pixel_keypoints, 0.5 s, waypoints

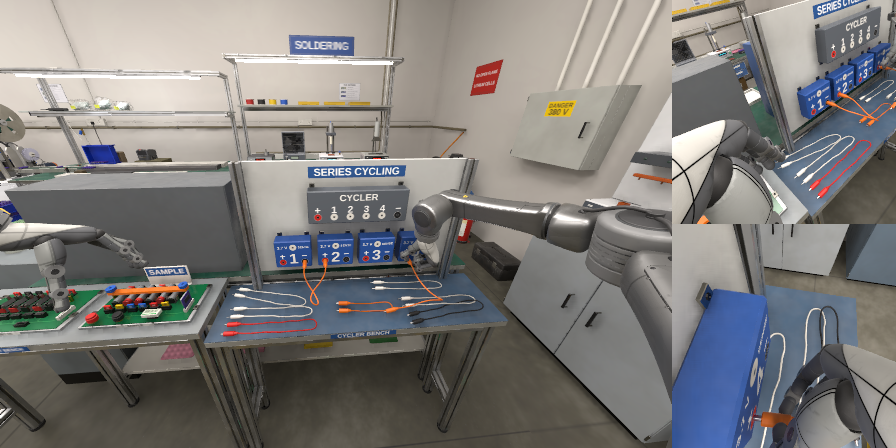R 242 129 754, -48 52 70, 81 56 14, 0, tips 18 40 122, 20 64 123, 7 48 68, -11 46 61. L -435 107 422, 33 89 33, -26 42 -87, 104, tips 9 10 133, 25 -112 135, 6 -113 135, -11 -113 131. Base. Camera 1341, 0 -90 -44

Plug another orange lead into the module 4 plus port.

R598531502568552504573557504t502524489i503478486m500500500r500500500 L224499498 B500500500
